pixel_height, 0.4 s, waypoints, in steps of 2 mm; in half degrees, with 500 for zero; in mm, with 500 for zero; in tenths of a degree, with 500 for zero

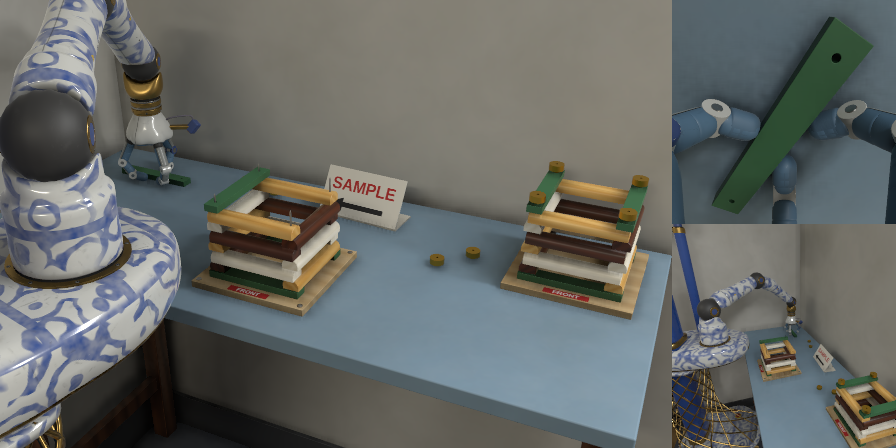R -377 664 1487, 0 100 0, -43 0 -90, 34, tips 0 -27 132, 23 13 132, -19 11 132. Base. Camera 1463, 0 46 89, 100 0 0

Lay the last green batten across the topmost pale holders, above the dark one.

R154178401500500500480t500505498i493497497m503497498 B500500500
